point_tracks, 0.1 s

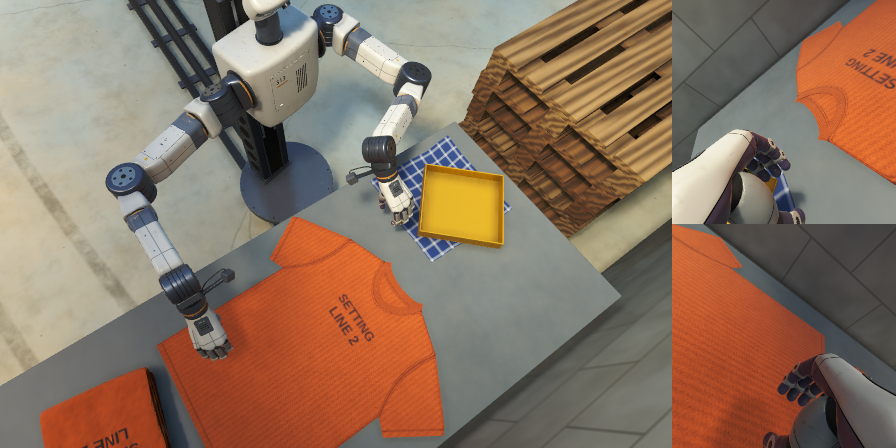R -294 292 1063, -2 40 92, 45 82 -35, 44, tips 15 17 125, 21 77 125, 4 77 126, -12 77 122, -27 79 109. L 157 -31 1208, -2 40 92, -58 -75 31, 45, tips 15 -17 125, 21 -77 125, 4 -77 126, -12 -78 122, -27 -80 109. Base. Camera 2006, 2 -40 -91
0: (210.1, 327.7, 0.953)
1: (217.9, 324.0, 1.074)
2: (226.6, 346.8, 1.051)
3: (0.015, 0.017, 0.125)
4: (0.021, 0.077, 0.125)
5: (0.004, 0.077, 0.126)
6: (-0.012, 0.077, 0.122)
7: (-0.027, 0.079, 0.109)
10: (394.2, 193.7, 1.098)
11: (381.2, 204.4, 1.218)
12: (394.8, 220.6, 1.198)
13: (0.015, -0.017, 0.125)
14: (0.021, -0.077, 0.125)
15: (0.004, -0.077, 0.126)
16: (-0.012, -0.078, 0.122)
17: (-0.027, -0.080, 0.109)
base: (0.000, 0.000, 0.000)

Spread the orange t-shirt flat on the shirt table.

0: (191.6, 343.3, 0.945)
1: (202.2, 337.5, 1.066)
2: (209.3, 361.3, 1.043)
4: (0.021, 0.077, 0.126)
6: (-0.012, 0.078, 0.122)
10: (386.8, 208.3, 1.091)
11: (375.0, 217.6, 1.211)
12: (388.1, 234.4, 1.190)
14: (0.021, -0.077, 0.126)
